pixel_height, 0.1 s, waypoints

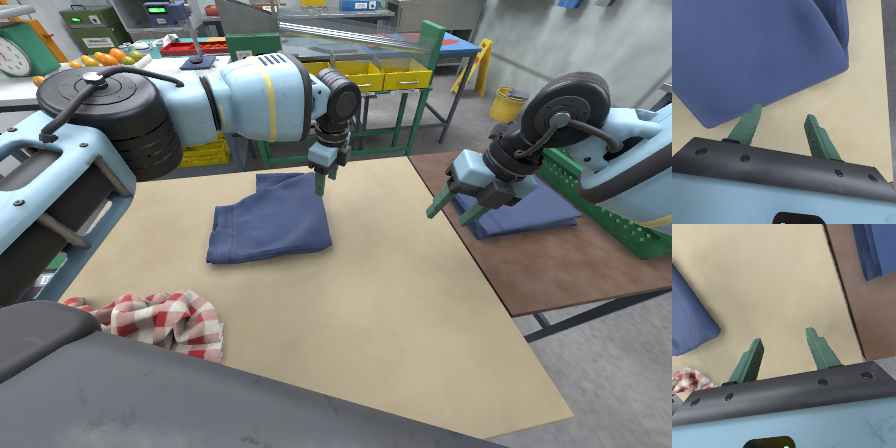R 215 315 288, -24 97 9, 97 25 -8, 60. L -25 367 447, -12 99 4, 43 1 91, 60. Base. Camera 444, 0 76 64, 100 0 0

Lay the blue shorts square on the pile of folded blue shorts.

R435211130499502500500 L324180079501505503500 B500500500
